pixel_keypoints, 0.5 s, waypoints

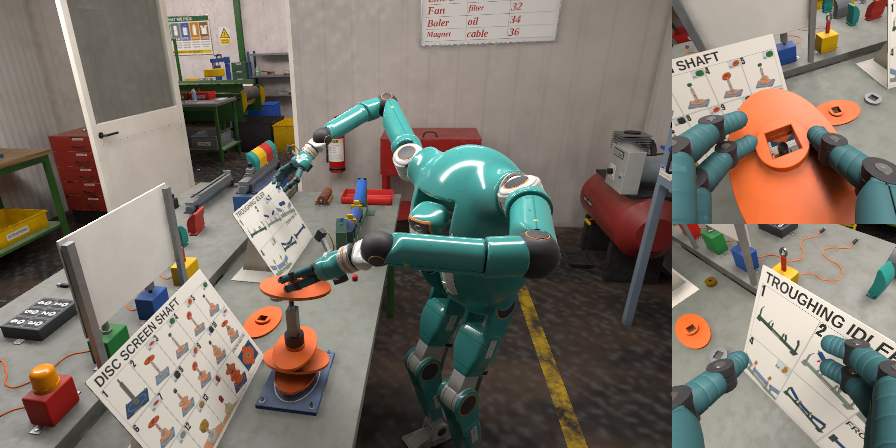R -198 -140 1614, -63 77 -9, -51 -33 80, 61, tips 0 -39 146, 12 39 147, -12 39 147. L -91 125 1019, -75 33 57, 54 -20 82, 46, tips 0 29 147, 12 -39 147, -12 -30 148. Base. Camera 1580, -4 -92 -38

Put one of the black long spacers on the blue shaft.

R462388580444427597443417604t500500500i500500500m500501500 L499560500466576494453587506t500492498i500500500m500513497 B500500500
